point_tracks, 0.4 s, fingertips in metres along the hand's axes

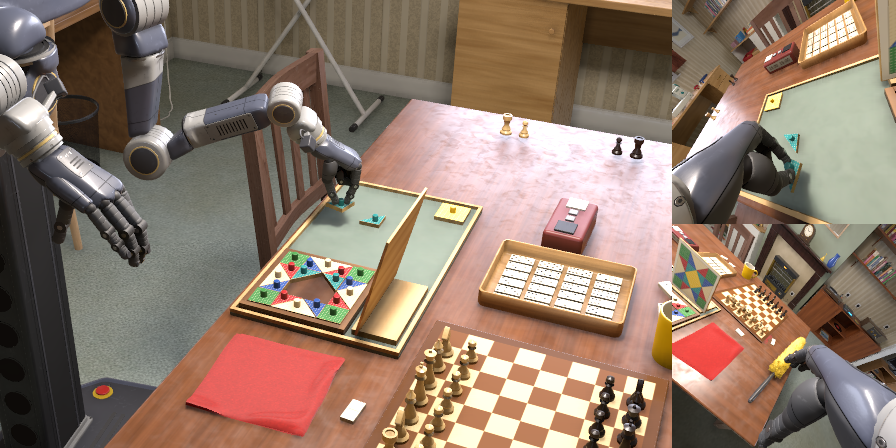R -307 23 1255, -2 86 51, 97 14 -20, 96, tips 15 -12 123, 21 106 124, 4 106 125, -13 107 122, -28 104 102. L 12 -53 1970, -2 86 51, -98 8 -17, 1, tips 15 -35 125, 16 -57 126, 6 -44 66, -10 -40 59, -21 -40 53. Base. Camera 1024, 2 -86 -51
0: (89.0, 158.2, 1.194)
1: (58.4, 234.4, 1.266)
2: (140.5, 247.5, 1.243)
3 thumb: (0.015, -0.012, 0.123)
4 index: (0.021, 0.106, 0.124)
5 middle: (0.004, 0.106, 0.125)
6 ring: (-0.013, 0.107, 0.122)
7 little: (-0.028, 0.104, 0.102)
10: (342.3, 143.9, 1.909)
11: (335.7, 197.4, 1.968)
12: (345.7, 196.6, 1.972)
13 thumb: (0.015, -0.035, 0.125)
14 index: (0.016, -0.057, 0.126)
15 middle: (0.006, -0.044, 0.066)
16 ring: (-0.010, -0.040, 0.059)
17 little: (-0.021, -0.040, 0.053)
base: (0.000, 0.000, 0.000)

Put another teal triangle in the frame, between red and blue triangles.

0: (88.9, 158.3, 1.193)
1: (58.3, 234.5, 1.266)
2: (140.4, 247.6, 1.243)
10: (336.1, 157.6, 1.853)
11: (329.8, 211.5, 1.915)
12: (339.8, 212.2, 1.913)
13 thumb: (0.016, -0.044, 0.122)
14 index: (0.018, -0.048, 0.123)
15 middle: (0.006, -0.044, 0.065)
16 ring: (-0.010, -0.041, 0.059)
17 little: (-0.021, -0.041, 0.053)
